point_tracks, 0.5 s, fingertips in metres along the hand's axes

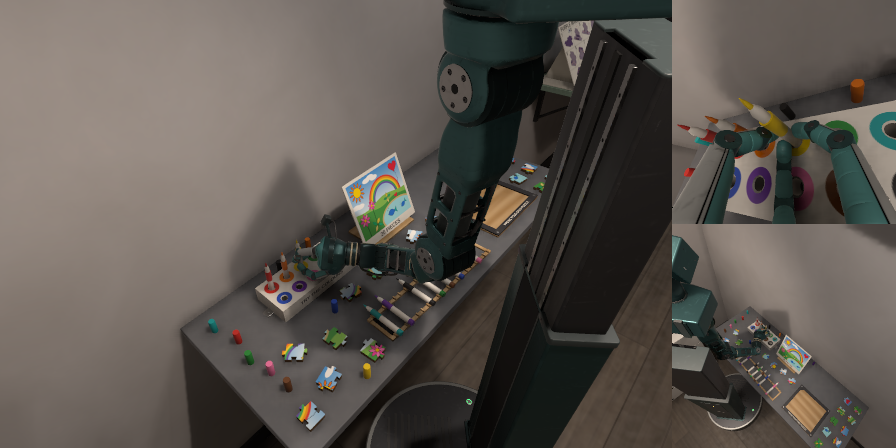R -95 102 1143, -76 20 62, 64 39 66, 13, tips 0 -14 152, 16 9 153, -10 6 151. Base. Camera 873, -7 -77 -64
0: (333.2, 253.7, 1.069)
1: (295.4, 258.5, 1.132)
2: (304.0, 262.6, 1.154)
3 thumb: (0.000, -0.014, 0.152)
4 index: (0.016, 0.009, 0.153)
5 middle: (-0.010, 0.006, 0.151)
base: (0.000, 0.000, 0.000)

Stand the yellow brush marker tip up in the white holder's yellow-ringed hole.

0: (333.1, 254.0, 1.069)
1: (295.2, 258.8, 1.132)
2: (304.3, 263.2, 1.156)
3 thumb: (0.000, -0.015, 0.152)
4 index: (0.017, 0.009, 0.153)
5 middle: (-0.011, 0.006, 0.151)
